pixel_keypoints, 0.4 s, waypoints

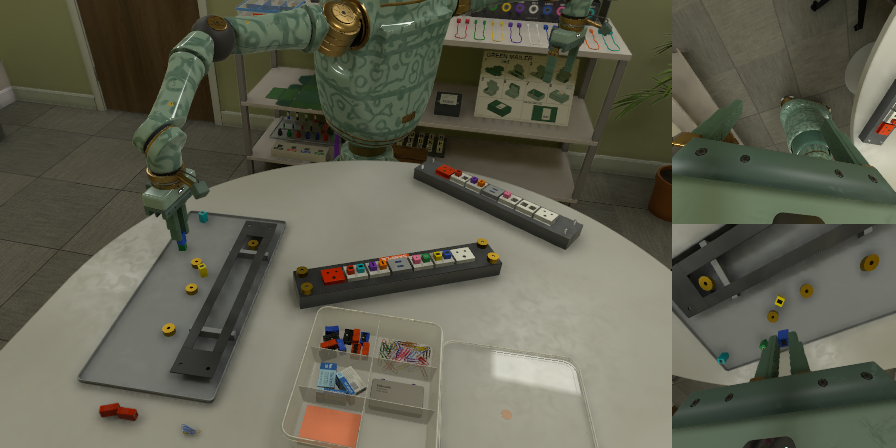R -318 15 1051, -1 79 61, -34 57 -75, 14. L 618 -421 1438, -1 79 61, -72 41 -56, 110. Base. Camera 763, 1 -80 -61

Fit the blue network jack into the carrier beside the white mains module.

R413426524422494519415505525 L732207500 B500500500
